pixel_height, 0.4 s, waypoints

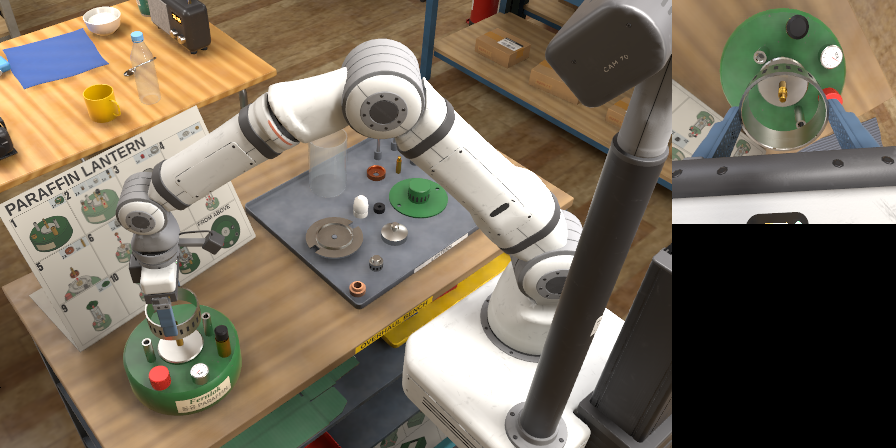R -266 895 740, 0 100 0, 12 0 -99, 85. Base. Camera 1074, 0 69 72, 100 0 0

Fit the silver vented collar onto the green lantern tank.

R172316149500500500490 B500500500
